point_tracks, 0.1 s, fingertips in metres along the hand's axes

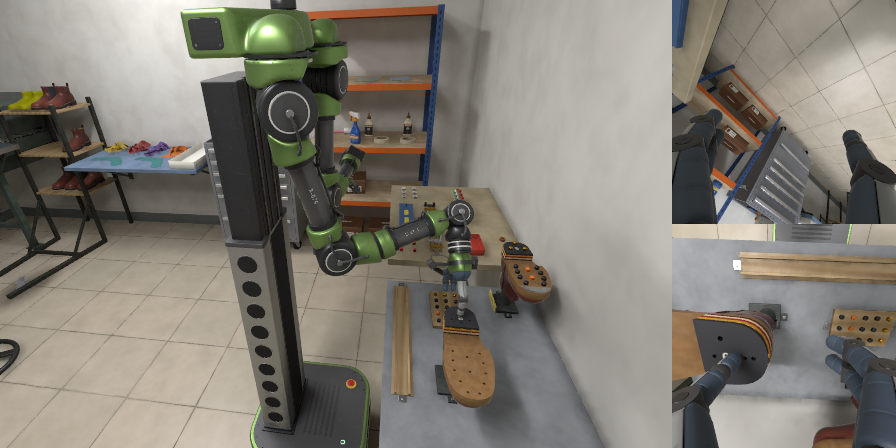R 334 209 1009, 4 89 46, 2 -46 89, 93, tips 0 -56 145, 12 53 146, -12 53 146. L 43 -125 1682, 9 54 84, -78 56 -28, 126, tips 0 75 145, 12 -74 147, -12 -74 147. Base. Camera 1703, -3 -88 -48
0: (458.6, 261.5, 0.954)
1: (459.4, 310.8, 0.959)
2: (448.5, 285.1, 1.059)
3 thumb: (0.000, -0.056, 0.145)
4 index: (0.012, 0.053, 0.146)
5 middle: (-0.012, 0.053, 0.146)
10: (342.4, 179.9, 1.581)
11: (332.1, 204.8, 1.661)
12: (356.1, 187.9, 1.702)
13 thumb: (0.000, 0.075, 0.145)
14 index: (0.012, -0.074, 0.147)
15 middle: (-0.012, -0.074, 0.147)
base: (0.000, 0.000, 0.000)

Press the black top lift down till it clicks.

0: (457.2, 269.2, 0.962)
1: (457.3, 317.6, 0.970)
2: (446.8, 290.9, 1.068)
3 thumb: (0.000, -0.055, 0.146)
5 middle: (-0.012, 0.054, 0.146)
10: (342.4, 179.9, 1.581)
11: (332.1, 204.8, 1.661)
12: (356.2, 187.9, 1.702)
